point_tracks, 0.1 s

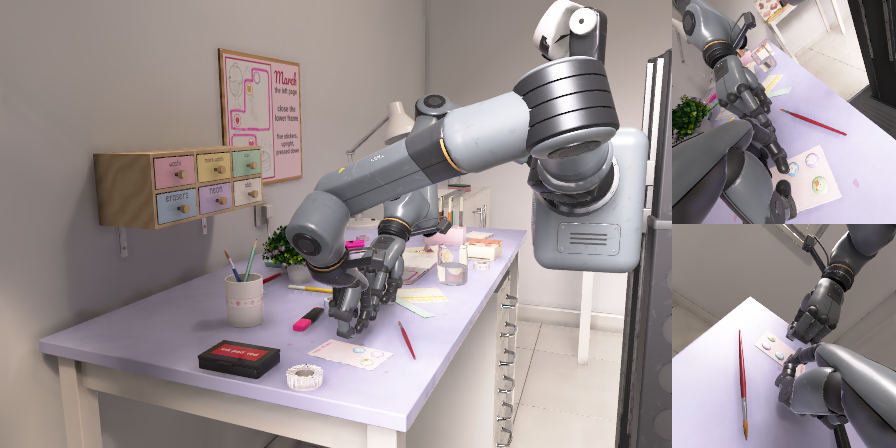R 88 156 1050, -4 100 9, -55 5 -83, 0, tips 35 77 95, 30 110 121, 6 40 65, -13 38 59. L 26 179 908, 1 99 17, -34 16 -93, 0, tips 17 -35 108, 25 -58 109, 6 -44 75, -13 -40 67. Base. Camera 376, -2 -98 -17
0: (385.2, 242.6, 1.040)
1: (384.9, 305.4, 1.059)
2: (379.7, 307.3, 1.042)
3: (0.035, 0.077, 0.095)
4: (0.030, 0.110, 0.121)
5: (0.006, 0.040, 0.065)
6: (-0.013, 0.038, 0.059)
10: (351.0, 261.2, 0.888)
11: (349.3, 335.7, 0.899)
12: (353.2, 331.5, 0.918)
13: (0.017, -0.035, 0.108)
14: (0.025, -0.058, 0.109)
15: (0.006, -0.044, 0.075)
16: (-0.013, -0.040, 0.067)
base: (0.000, 0.000, 0.000)

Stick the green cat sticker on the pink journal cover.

0: (362.4, 240.6, 1.051)
1: (362.4, 303.0, 1.069)
2: (358.4, 304.9, 1.051)
10: (352.3, 264.4, 0.874)
11: (351.2, 340.0, 0.885)
12: (355.0, 335.6, 0.904)
13: (0.018, -0.035, 0.108)
